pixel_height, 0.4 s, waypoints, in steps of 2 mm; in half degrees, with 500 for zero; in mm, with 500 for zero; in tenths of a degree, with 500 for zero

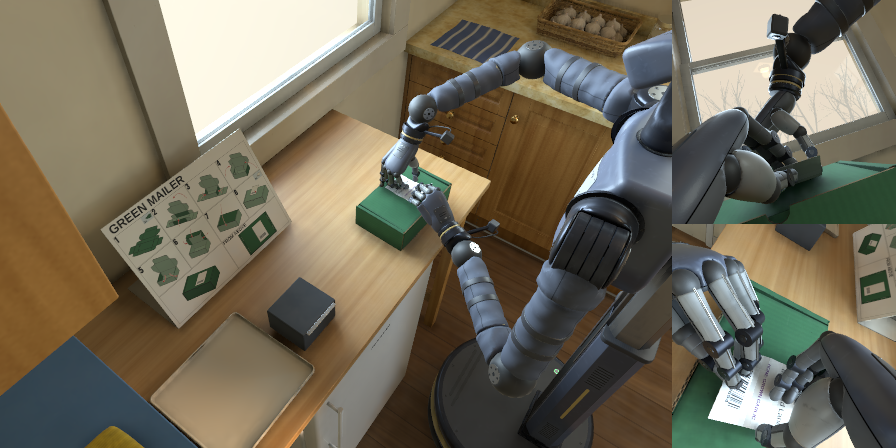R 188 983 984, 18 98 4, -76 17 -63, 24, tips 17 5 124, 21 42 120, 4 47 120, -12 49 117, -28 90 109. L 236 965 945, -30 41 86, 37 88 -29, 0, tips 15 -40 124, 21 -52 125, 5 -52 125, -12 -47 121, -28 -49 109. Base. Camera 1957, 0 76 65, 100 0 0

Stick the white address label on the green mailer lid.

R404187482500500499506t500500500i501507503m500505504r500504503l501500500 L423190496t500500500i500501499m500500500r500500500l500500500 B500500500
